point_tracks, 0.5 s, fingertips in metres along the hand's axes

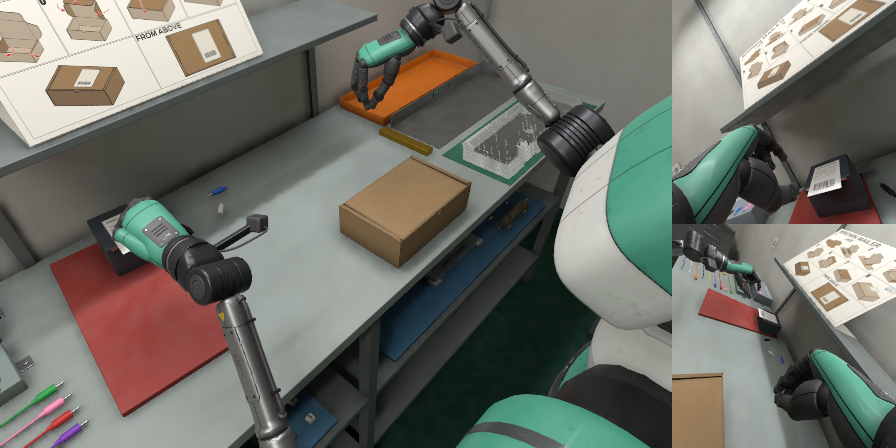R 66 -235 892, -14 75 64, -98 -2 -19, 0, tips 15 42 124, 21 52 125, 4 50 125, -13 51 121, -27 53 109. L -303 8 737, -53 13 84, 58 77 25, 20, tips 15 -22 125, 15 -71 125, 6 -44 74, -10 -40 66, -21 -39 60. Base. Camera 1470, -3 -74 -67
0: (381.7, 38.1, 0.814)
1: (374.1, 101.5, 0.893)
2: (364.0, 100.8, 0.890)
3 thumb: (0.015, 0.042, 0.124)
4 index: (0.021, 0.052, 0.125)
5 middle: (0.004, 0.050, 0.125)
6 ring: (-0.013, 0.051, 0.121)
7 little: (-0.027, 0.053, 0.109)
10: (160.9, 216.9, 0.637)
11: (153.2, 237.4, 0.742)
12: (135.9, 217.9, 0.732)
13 thumb: (0.015, -0.022, 0.125)
14 index: (0.015, -0.071, 0.125)
15 middle: (0.006, -0.044, 0.074)
16 ring: (-0.010, -0.040, 0.066)
17 little: (-0.021, -0.039, 0.060)
base: (0.000, 0.000, 0.000)

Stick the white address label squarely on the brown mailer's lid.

0: (381.5, 38.4, 0.815)
1: (373.9, 101.6, 0.894)
2: (363.8, 100.9, 0.890)
3 thumb: (0.015, 0.045, 0.123)
4 index: (0.021, 0.049, 0.124)
5 middle: (0.005, 0.049, 0.125)
10: (167.8, 246.3, 0.708)
11: (159.8, 261.0, 0.813)
12: (144.2, 243.7, 0.803)
13 thumb: (0.015, -0.023, 0.124)
14 index: (0.015, -0.072, 0.125)
